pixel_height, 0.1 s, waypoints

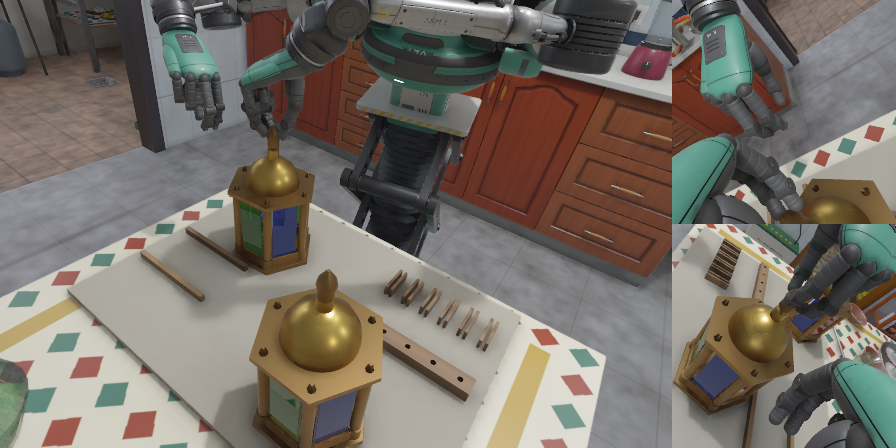R -203 295 677, -3 100 -4, 59 -1 -81, 30, tips 15 24 124, 24 69 125, 7 69 125, -10 41 65, -21 39 59. L -70 265 590, -1 100 1, 90 1 -43, 12, tips 15 -33 124, 24 -58 125, 6 -61 125, -10 -43 56, -22 -42 51. Base. Camera 515, 6 60 80, 99 -10 0

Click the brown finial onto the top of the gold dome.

R204117220500500500501t500500500i500500500m500500500r500500499l500500500 L273131246499499501488t502484495i498508497m500508497r500501500l501500500 B500500500
